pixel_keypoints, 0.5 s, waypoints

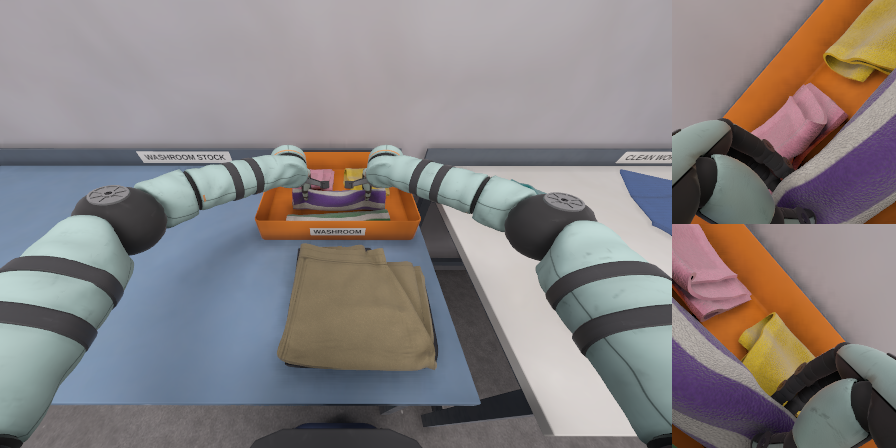R 93 -95 687, 0 60 80, 0 -80 60, 21, tips 13 22 105, 17 55 106, 4 55 106. L -90 -95 685, 0 60 80, 0 80 -60, 18, tips 12 -23 105, 18 -53 106, 3 -53 105. Base. Head 0 34. Camera 1297, 0 -69 -72

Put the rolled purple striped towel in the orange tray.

R534406504530460507529448499t500503499i500499500m500499499 L465405503469458509470450496t500497499i500502500m500501500 B500500500 E500499
